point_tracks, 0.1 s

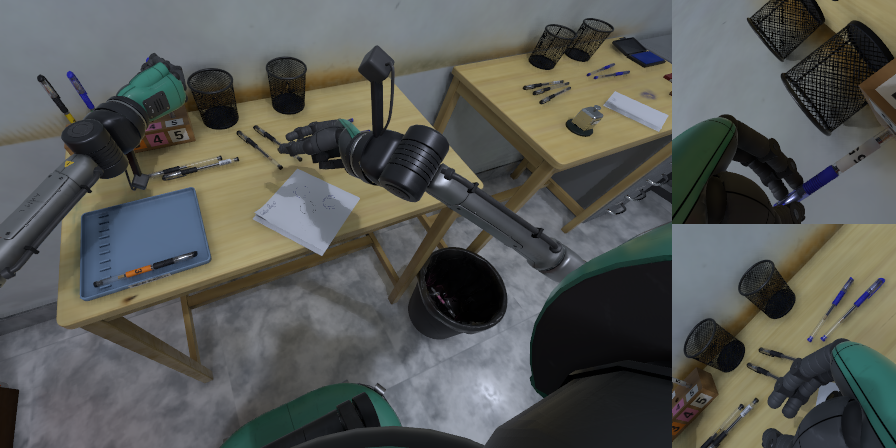R -70 -123 475, -92 5 38, 30 -54 79, 16, tips 15 32 124, 24 62 125, 6 62 125, -10 40 66, -21 39 59. L -332 -278 558, -47 -76 45, -88 35 -33, 7, tips 15 -34 125, 24 -57 125, 6 -56 126, -10 -43 56, -22 -42 51. Base. Head -24 46. Camera 1227, 8 -56 -83
0: (364.2, 131.3, 0.429)
1: (285.4, 147.7, 0.461)
2: (294.8, 140.1, 0.489)
3: (0.015, 0.032, 0.124)
4: (0.024, 0.062, 0.125)
5: (0.006, 0.062, 0.125)
6: (-0.010, 0.040, 0.066)
7: (-0.021, 0.039, 0.059)
10: (168.1, 109.8, 0.503)
11: (145.3, 72.6, 0.553)
12: (161.3, 69.9, 0.562)
13: (0.015, -0.034, 0.125)
14: (0.024, -0.057, 0.125)
15: (0.006, -0.056, 0.126)
16: (-0.010, -0.043, 0.056)
17: (-0.022, -0.042, 0.051)
base: (0.000, 0.000, 0.000)
head: (-0.418, 0.805)

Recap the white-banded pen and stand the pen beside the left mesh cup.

0: (364.3, 131.3, 0.429)
1: (285.4, 147.8, 0.460)
2: (294.9, 140.0, 0.489)
3: (0.015, 0.031, 0.125)
6: (-0.010, 0.041, 0.066)
7: (-0.021, 0.040, 0.060)
10: (168.0, 109.7, 0.503)
11: (144.7, 72.6, 0.553)
12: (161.8, 69.6, 0.562)
13: (0.015, -0.033, 0.125)
14: (0.024, -0.058, 0.125)
15: (0.006, -0.058, 0.126)
16: (-0.011, -0.042, 0.056)
17: (-0.021, -0.041, 0.051)
head: (-0.417, 0.803)
